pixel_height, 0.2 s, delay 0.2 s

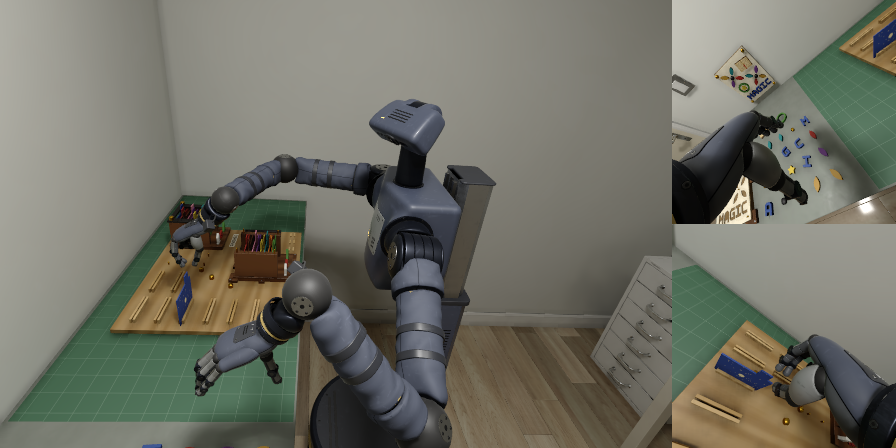R -375 617 888, -4 100 0, -100 -4 -4, 15, tips 15 32 125, 23 62 126, 6 62 125, -10 40 66, -21 39 59. L -121 539 441, 0 100 0, 100 0 4, 96, tips 15 12 123, 21 -106 124, 4 -106 125, -13 -107 122, -28 -104 102. Base. Camera 784, 3 46 89, 100 -7 0

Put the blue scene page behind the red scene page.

R183267153500500501500t500500500i500500500m500500500r500500500l500500500 L241376246 B500500500
